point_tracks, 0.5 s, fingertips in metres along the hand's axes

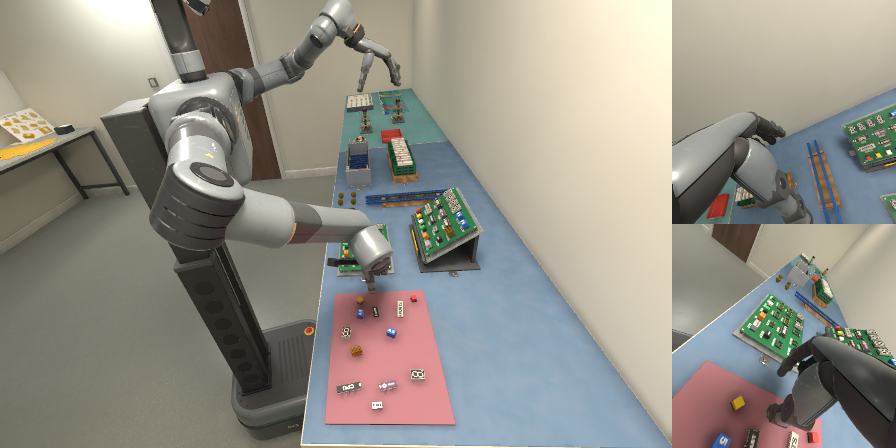R 101 152 821, 13 82 56, 19 -57 80, 25, tips 17 18 124, 26 75 125, 6 44 74, -13 40 66. L 132 -430 941, 12 82 56, -97 22 -11, 96, tips 17 13 122, 29 -106 123, 6 -107 125, -18 -107 121. Base. Camera 1509, -12 -82 -56
0: (369.6, 244.8, 0.754)
1: (371.8, 285.8, 0.803)
2: (373.4, 273.8, 0.838)
3 thumb: (0.017, 0.018, 0.124)
4 index: (0.026, 0.075, 0.125)
5 middle: (0.006, 0.044, 0.074)
6 ring: (-0.013, 0.040, 0.066)
10: (375.8, 38.4, 0.874)
11: (359.7, 86.7, 0.934)
12: (395.6, 80.3, 0.947)
13 thumb: (0.017, 0.013, 0.122)
14 index: (0.029, -0.106, 0.123)
15 middle: (0.006, -0.107, 0.125)
16 ring: (-0.018, -0.107, 0.121)
base: (0.000, 0.000, 0.000)

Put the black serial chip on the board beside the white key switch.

0: (372.8, 267.0, 0.716)
1: (375.0, 308.7, 0.765)
2: (376.0, 295.1, 0.801)
4 index: (0.026, 0.074, 0.125)
10: (375.8, 38.5, 0.875)
11: (359.7, 86.8, 0.935)
12: (395.5, 80.4, 0.948)
